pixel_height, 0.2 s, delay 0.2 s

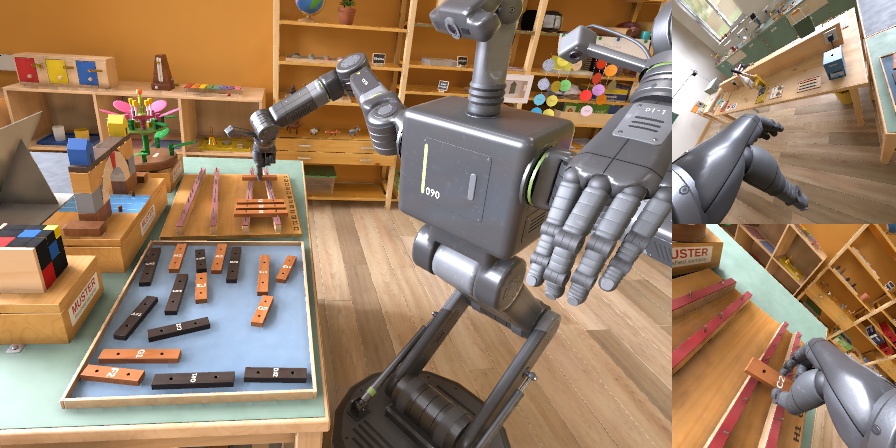R -222 507 1376, 0 100 1, -18 -1 98, 11, tips 15 28 124, 15 63 126, 7 45 67, -10 41 60, -22 41 54. L 227 182 336, 0 100 0, 76 0 65, 96, tips 15 12 123, 21 -106 124, 4 -106 125, -13 -107 122, -28 -104 102. Base. Camera 586, 3 44 90, 100 -7 0

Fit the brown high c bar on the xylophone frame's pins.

R259175074500500500489t500506499i501494499m500500500r500500500l500500500 L574255403 B500500500
